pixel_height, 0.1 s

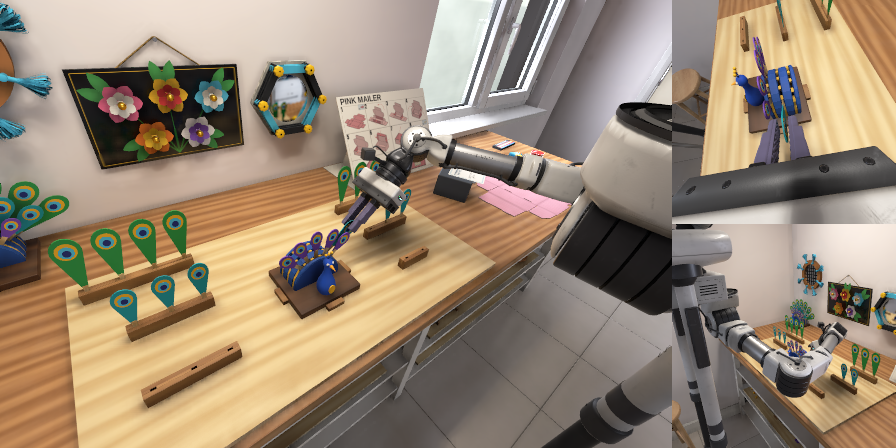R 68 405 556, -57 71 -42, -59 -1 81, 14. Base. Camera 527, 5 59 80, 100 -8 0

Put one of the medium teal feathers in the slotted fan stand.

R350223122500500500507 B500500500
